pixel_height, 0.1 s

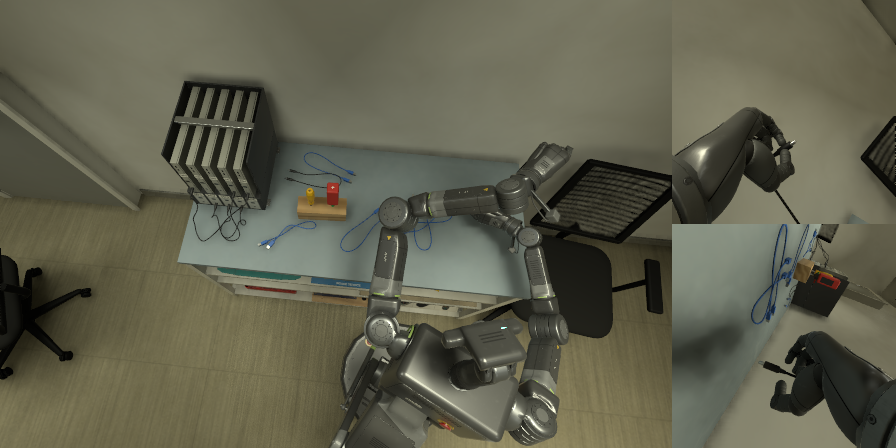R 557 1251 565, -4 37 93, -100 1 -5, 17, tips 17 24 106, 17 69 108, 7 44 74, -10 40 66, -21 39 60. L 607 857 516, 55 67 51, -49 75 -45, 1, tips 18 -35 106, 19 -55 107, 6 -45 63, -11 -43 55, -22 -42 51. Base. Camera 1354, 1 93 36, 100 -1 0

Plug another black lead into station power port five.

R479202103500500500494t501503500i501495500m500500500r500500500l500500499 L555159497500500500499t500495498i501505497m500500500r500500500l500500500 B500500500
